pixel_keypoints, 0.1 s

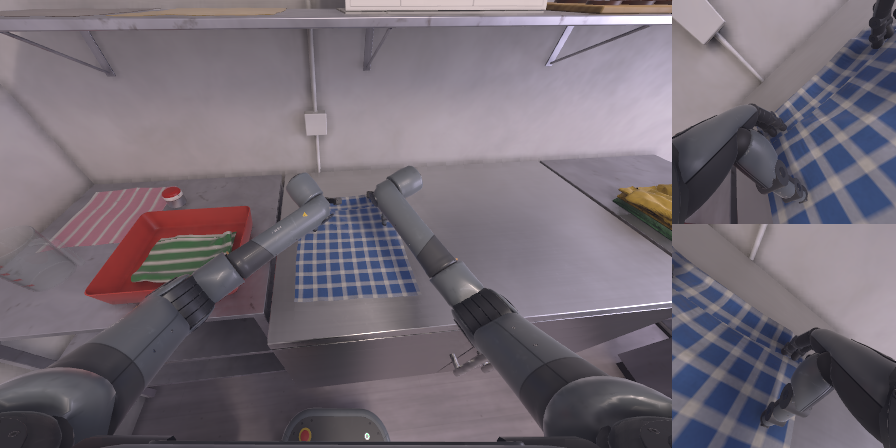R 163 -45 798, 0 71 71, -2 -71 71, 90, tips 16 -5 124, 28 99 125, 6 103 124, -17 98 121. L -72 -26 780, -1 70 72, 3 72 -70, 89, tips 17 4 124, 28 -100 125, 6 -103 124, -17 -98 121. Base. Head 0 46. Camera 558, 0 -70 -72

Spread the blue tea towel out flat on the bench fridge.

R550438509547498501542464512t500496499i500504499m500505500r500504500 L477446509478506501479471511t500504500i500498500m500495500r500496500 B500500500 E501500
